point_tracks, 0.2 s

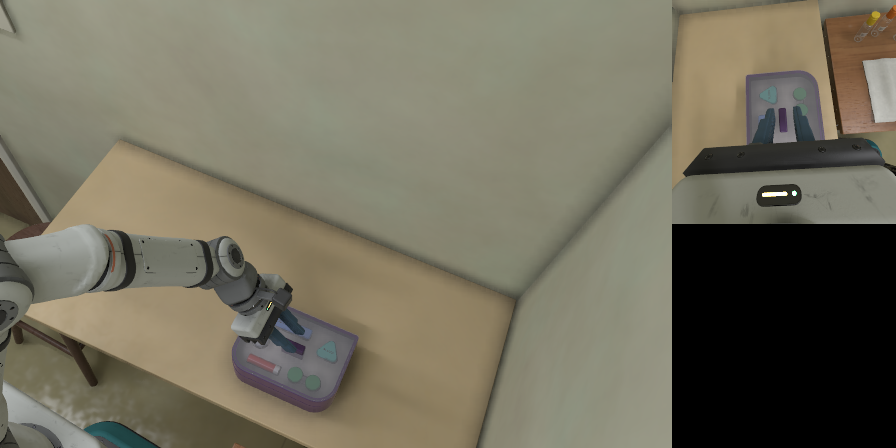R -77 202 1039, 49 64 60, -38 77 -51, 26. Base. Camera 1140, 9 -52 -85
0: (253.2, 299.2, 0.967)
1: (297.1, 325.9, 1.050)
2: (286.3, 348.3, 1.027)
base: (0.000, 0.000, 0.000)

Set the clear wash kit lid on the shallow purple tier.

0: (243.4, 306.4, 0.916)
1: (294.6, 325.0, 1.009)
2: (274.0, 367.3, 0.968)
